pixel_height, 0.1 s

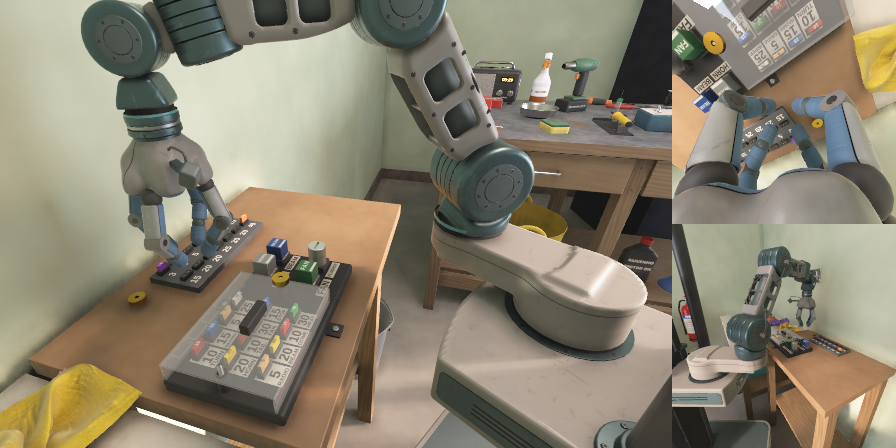R -217 271 418, 1 100 0, -100 1 10, 35, tips 0 -27 157, 27 0 157, 0 27 157, -27 0 157. Base. Camera 387, -1 50 87, 100 2 0

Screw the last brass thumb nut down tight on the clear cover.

R160245113500452500501t500500499i500500500m500500500r500500500
